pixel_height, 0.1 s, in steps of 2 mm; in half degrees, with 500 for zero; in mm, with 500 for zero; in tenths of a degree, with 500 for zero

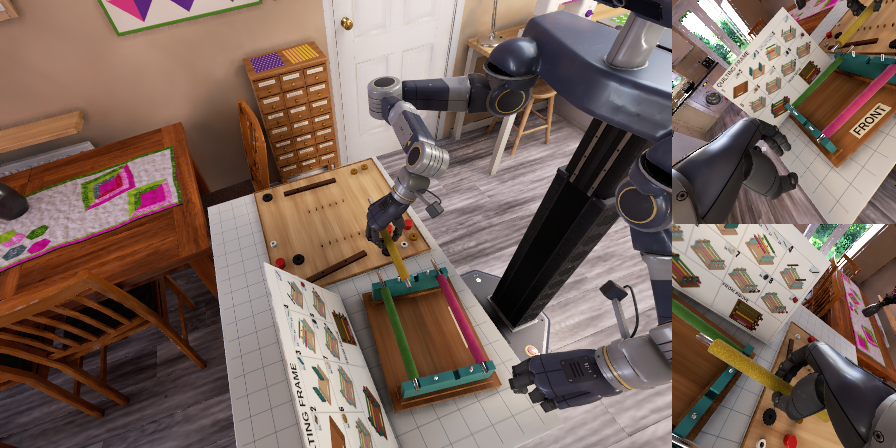R 63 682 515, 12 99 2, -96 12 -24, 17, tips 15 30 124, 24 62 125, 7 62 125, -10 43 56, -22 42 51. L 288 663 165, 0 100 0, 100 0 -1, 32, tips 15 -23 124, 23 -70 125, 6 -70 125, -10 -40 66, -22 -39 60. Base. Camera 1715, -8 76 65, 99 10 0

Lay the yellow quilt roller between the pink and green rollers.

R398253518501501497485t502520493i499491497m499491496r500500500l501500500 L536382526500500500499t501500499i500500500m500500500r500500499l500500500 B500500500
